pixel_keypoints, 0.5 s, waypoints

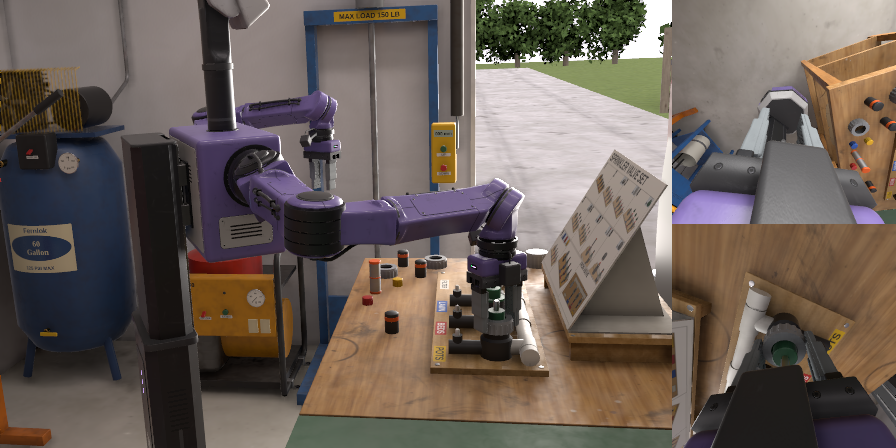R 283 171 1314, 4 97 23, -91 13 -40, 57. L -35 -108 2043, 4 97 23, 79 12 -61, 41. Base. Camera 553, -4 -97 -23

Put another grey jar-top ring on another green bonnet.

R659537498679629500637643496 L485375500
